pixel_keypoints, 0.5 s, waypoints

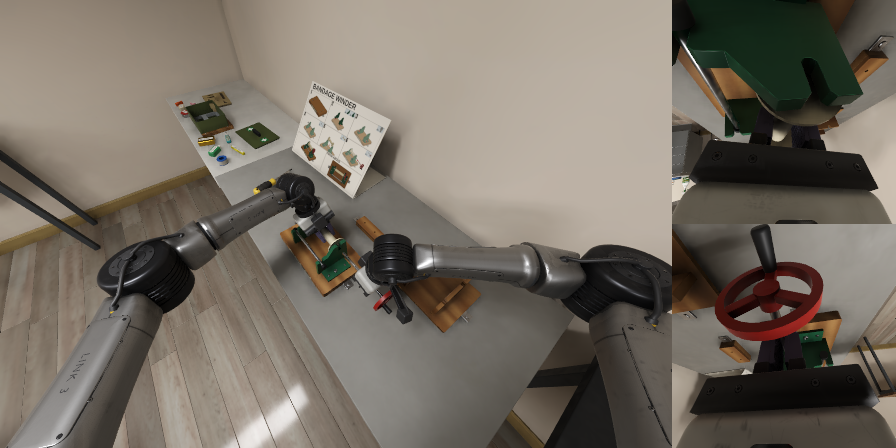R 83 145 568, -13 47 88, -80 48 -37, 7. L -31 28 664, 40 66 64, 77 -61 15, 23. Base. Head -1 52. Camera 631, 0 -61 -79

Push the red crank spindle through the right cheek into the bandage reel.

R536547531526567523520573528 L469469500493507499484518501 E501500
